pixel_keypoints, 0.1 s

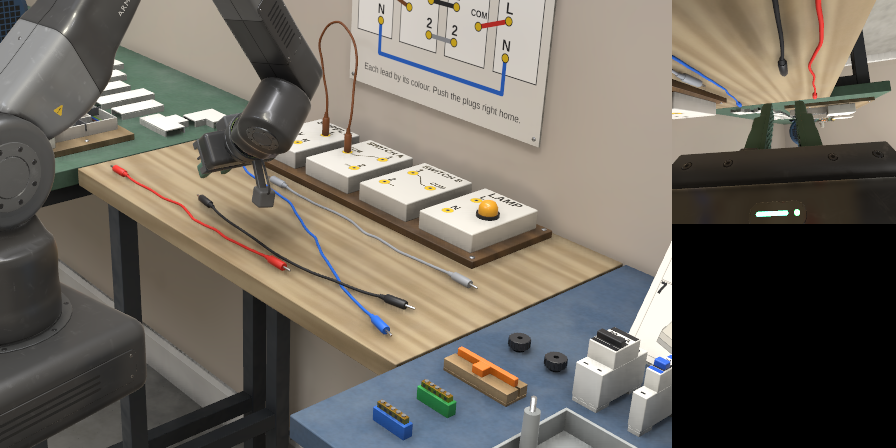R -179 -84 1624, -44 24 86, -85 20 -49, 23. Base. Camera 1473, 3 -91 -41

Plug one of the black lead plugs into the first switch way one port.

R406387504390420504363426504 B500500500
